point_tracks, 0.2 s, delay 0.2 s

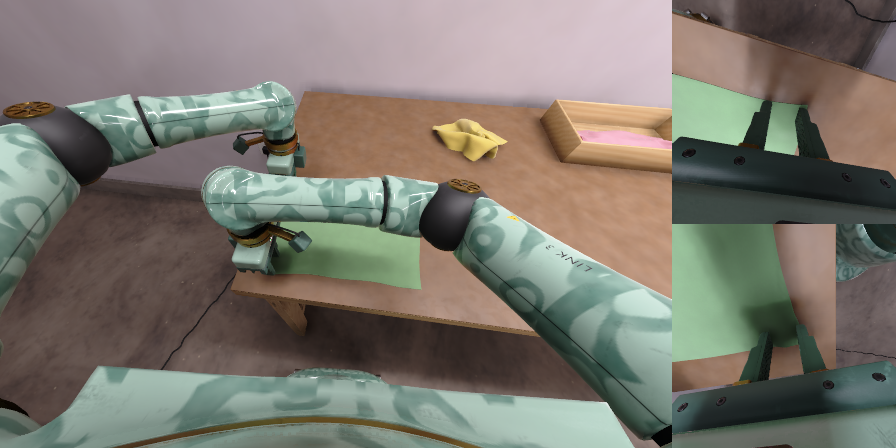R -133 77 498, 0 55 84, -10 83 -54, 30. L -113 -98 611, 0 54 84, 9 -83 54, 30. Base. Camera 481, 0 -54 -84
0: (253.9, 230.2, 0.398)
1: (273.3, 249.6, 0.512)
2: (267.5, 272.0, 0.485)
10: (281.8, 145.7, 0.510)
11: (292.2, 177.1, 0.624)
12: (288.4, 191.9, 0.597)
base: (0.000, 0.000, 0.000)

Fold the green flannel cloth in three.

0: (253.5, 229.6, 0.401)
1: (272.9, 249.0, 0.515)
2: (267.0, 271.2, 0.488)
10: (281.8, 146.8, 0.511)
11: (292.2, 177.6, 0.626)
12: (288.4, 192.5, 0.599)
